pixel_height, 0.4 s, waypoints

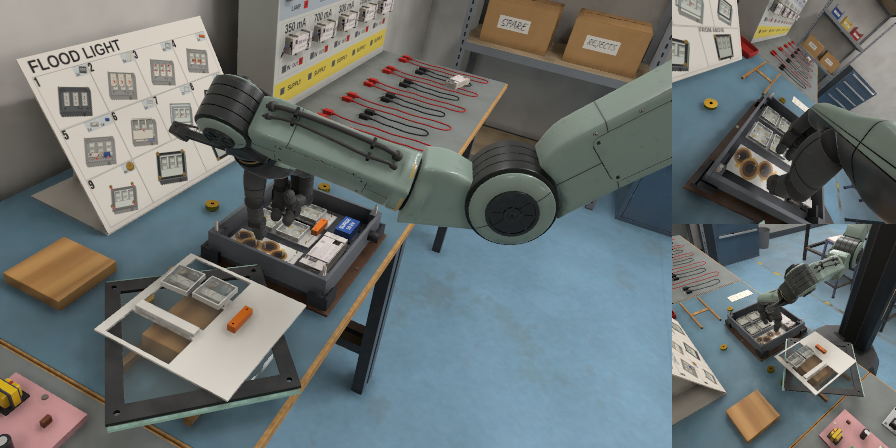R -37 497 718, 5 100 -1, 48 -2 88, 36, tips 20 20 148, 28 74 150, 5 75 150, -14 48 80. Base. Camera 576, 7 57 82, 99 -13 0

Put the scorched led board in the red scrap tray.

R272237038500500500501t500500500i500500500m500500500r500499499 B500500500
